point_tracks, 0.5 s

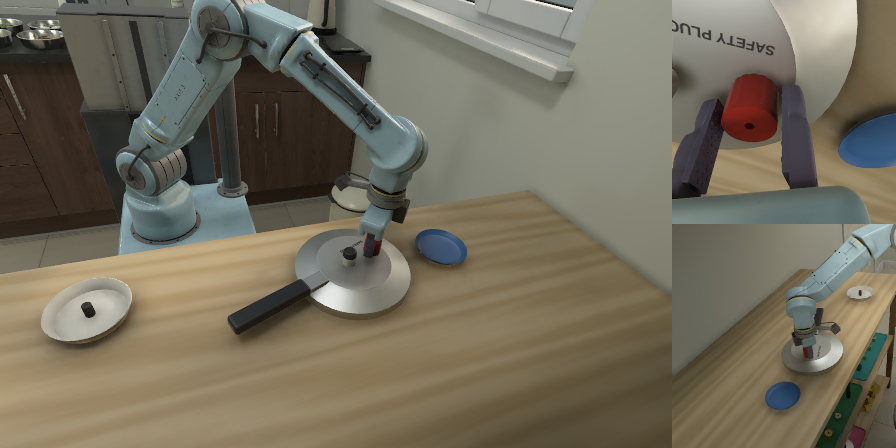R 78 25 708, -11 77 62, 38 -55 75, 41. Camera 509, 10 -77 -63
0: (387.7, 183.8, 0.633)
1: (370.5, 244.9, 0.686)
2: (379.8, 227.0, 0.731)

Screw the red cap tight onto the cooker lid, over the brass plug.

0: (376.4, 183.7, 0.630)
1: (376.2, 244.7, 0.688)
2: (354.6, 227.3, 0.722)
